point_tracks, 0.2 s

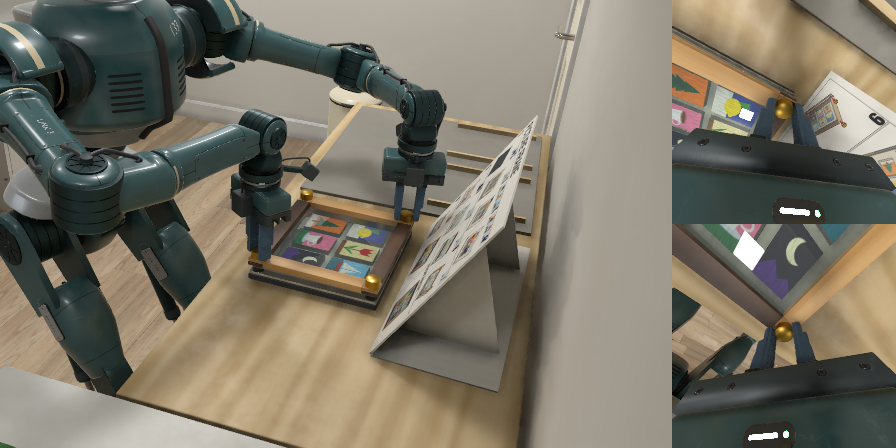R -129 40 1192, -8 86 50, 61 44 -66, 24. L 133 -21 1336, -8 86 50, 100 9 0, 24. Base. Camera 1504, 7 -86 -51
0: (259.7, 183.0, 1.132)
1: (251.0, 241.1, 1.207)
2: (265.2, 253.2, 1.178)
10: (414.4, 153.5, 1.276)
11: (417.6, 213.0, 1.336)
12: (394.3, 210.9, 1.336)
base: (0.000, 0.000, 0.000)

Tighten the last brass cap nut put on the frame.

0: (258.1, 179.5, 1.142)
1: (253.4, 240.4, 1.209)
2: (259.8, 245.8, 1.196)
10: (412.3, 150.7, 1.286)
11: (409.3, 209.2, 1.346)
12: (398.7, 208.3, 1.346)
